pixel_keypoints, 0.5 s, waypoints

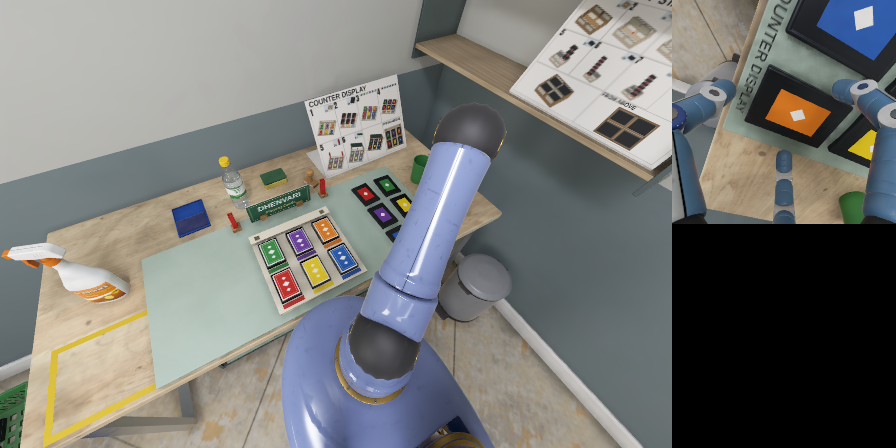R 319 10 901, -1 59 81, -43 -74 53, 92, tips 0 -54 147, 47 27 147, -47 27 147. Base. Camera 779, 0 -59 -81

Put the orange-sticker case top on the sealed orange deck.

R603477523604530520581491522t500500500i500500500m500500500
